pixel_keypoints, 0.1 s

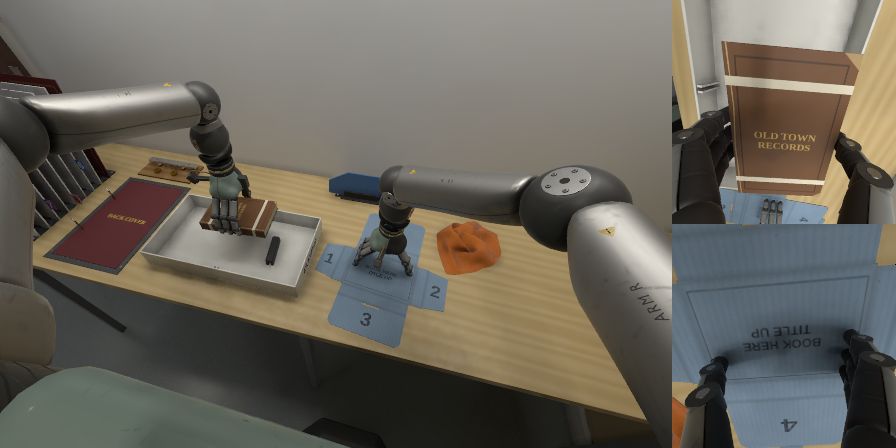R 133 111 805, -1 65 76, -94 -27 23, 126, tips 0 -76 145, 23 74 147, 0 74 147, -23 74 147. L -265 -32 778, 1 65 76, 17 -75 64, 107, tips 0 63 145, 23 -61 147, 0 -61 147, -23 -61 147. Base. Camera 699, 0 -65 -76

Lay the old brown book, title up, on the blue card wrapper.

R551527486571577488520554487t500500500i500500500m500500500r500500500 L390431499410460493395504505t500477502i500512501m500513502r500513501 B500500500
